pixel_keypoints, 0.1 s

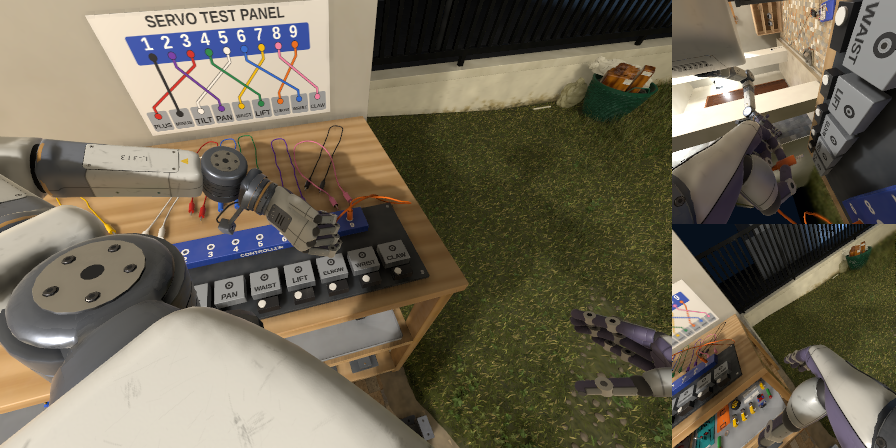R 351 177 398, -76 6 64, 51 -55 66, 96, tips 15 -12 123, 21 106 124, 4 106 125, -13 107 122, -28 104 102. L 5 18 524, 81 7 59, -37 -71 60, 1, tips 19 -35 105, 19 -56 107, 7 -45 63, -10 -43 55, -22 -42 51. Base. Head 40 50. Camera 526, 0 -64 -77

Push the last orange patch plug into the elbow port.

R872720503748741502742638502t500500500 L442530550499526534502535541t502488494i503512493m500500500r500501500l501500500 B500500500 E499500
